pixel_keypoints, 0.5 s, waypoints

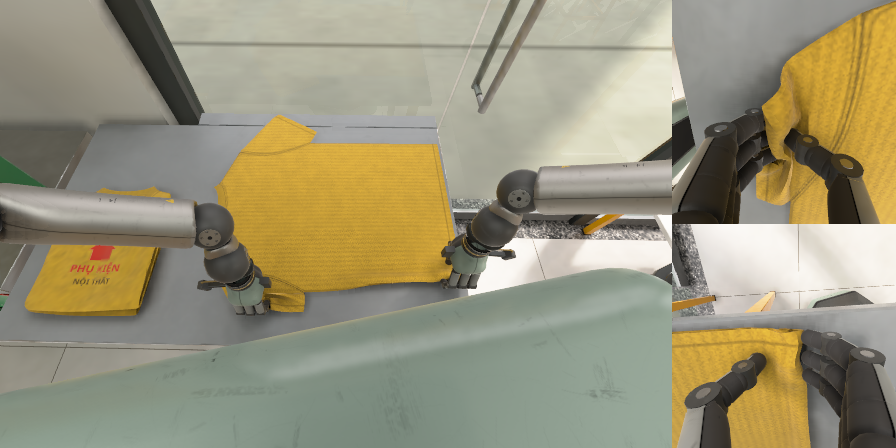R 292 118 761, 0 49 87, 0 87 -49, 36, tips 0 -28 145, 23 26 146, 0 26 146, -23 26 147. L -193 181 736, 0 49 87, 0 -87 49, 3, tips 0 8 143, 23 -10 147, 0 -13 146, -23 -10 146. Base. Head -11 62. Camera 753, 0 -47 -88

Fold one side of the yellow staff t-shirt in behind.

R630542513611553513615588509t500500500i500501500m500500500r500500500 L408587502421600506420619501t500502501i500500500m500501500r500498501 E501500
